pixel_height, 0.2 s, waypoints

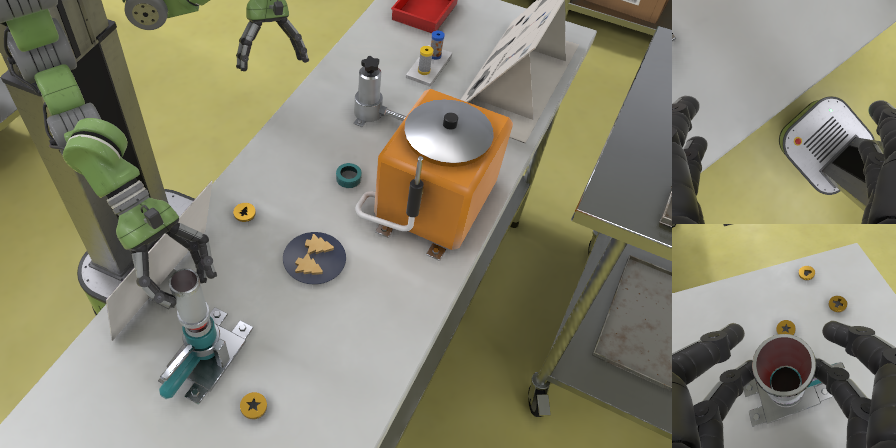R -234 935 590, 50 68 -54, -73 1 -68, 60, tips 18 -38 146, 18 38 146, -18 29 151, -18 -29 151. L -144 1049 1279, 7 87 -48, -92 -13 -36, 126, tips 18 74 147, 18 -74 147, -18 -74 147, -18 74 147. Base. Camera 1187, 0 80 61, 100 0 0

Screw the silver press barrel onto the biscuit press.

R186285247500500500501t500500500i500500500m500489498r500512498 L272059139500500500500 B500500500
